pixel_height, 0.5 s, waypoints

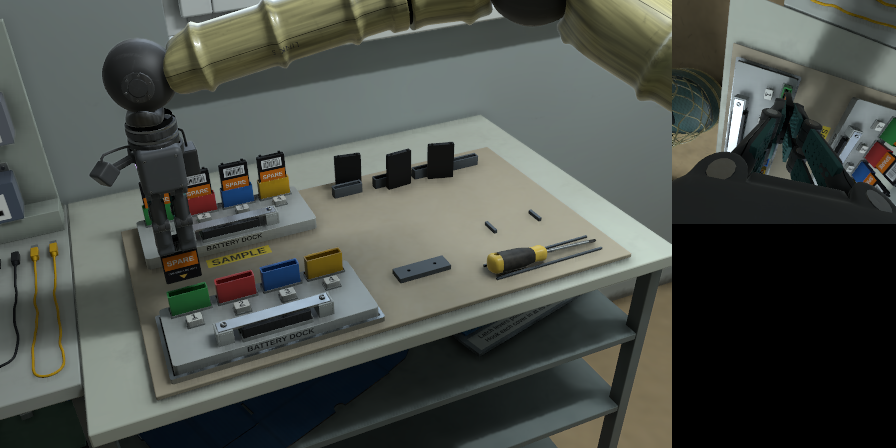R -249 504 777, 0 100 0, -36 0 93, 8. Base. Camera 667, -3 54 84, 100 5 0

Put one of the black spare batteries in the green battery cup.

R174241156500500500492 B500500500
